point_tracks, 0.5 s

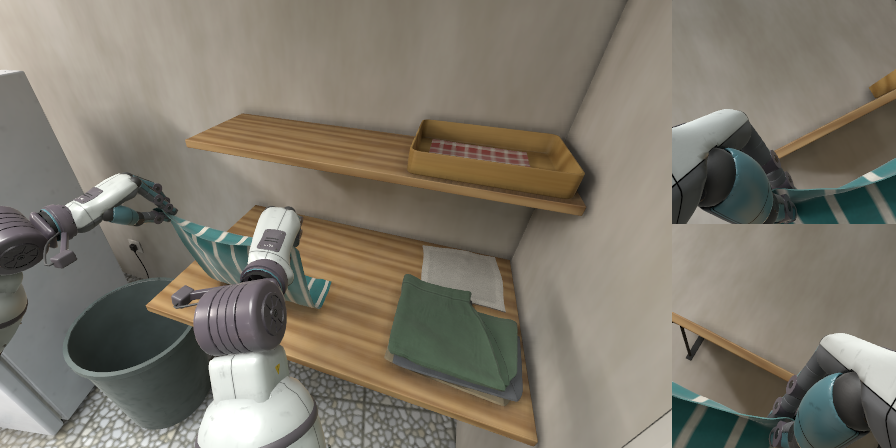R -97 34 617, 5 17 98, 21 -97 16, 0, tips 22 47 154, 32 62 155, 6 61 155. L -374 -26 692, 39 24 89, -30 95 -13, 0, tips 20 -49 154, 30 -64 155, 6 -63 154. Base. Camera 1504, 2 -82 -57
0: (269.5, 231.5, 0.499)
1: (283.9, 245.4, 0.615)
2: (286.3, 235.4, 0.618)
3: (0.022, 0.047, 0.154)
4: (0.032, 0.062, 0.155)
5: (0.006, 0.061, 0.155)
10: (107.7, 193.1, 0.586)
11: (162.5, 215.3, 0.691)
12: (165.9, 206.7, 0.694)
13: (0.020, -0.049, 0.154)
14: (0.030, -0.064, 0.155)
15: (0.006, -0.063, 0.154)
base: (0.000, 0.000, 0.000)

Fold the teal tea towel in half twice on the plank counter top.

0: (266.4, 175.4, 0.453)
1: (280.9, 206.8, 0.566)
2: (283.9, 196.4, 0.571)
3: (0.024, 0.068, 0.146)
4: (0.029, 0.048, 0.149)
5: (0.007, 0.055, 0.152)
10: (90.4, 143.0, 0.539)
11: (150.3, 179.0, 0.642)
12: (154.6, 170.0, 0.646)
13: (0.023, -0.072, 0.146)
14: (0.029, -0.048, 0.149)
15: (0.006, -0.058, 0.152)
